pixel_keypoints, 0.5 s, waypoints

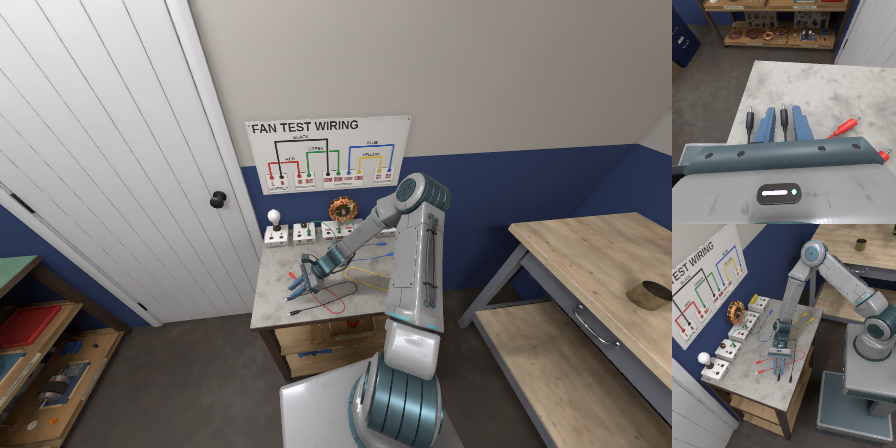R -156 245 815, -75 63 22, -32 -63 70, 24. Base. Head -16 42. Camera 771, 0 -74 -67

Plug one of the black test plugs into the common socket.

R479578520458614519455598519 B500500500 E500499
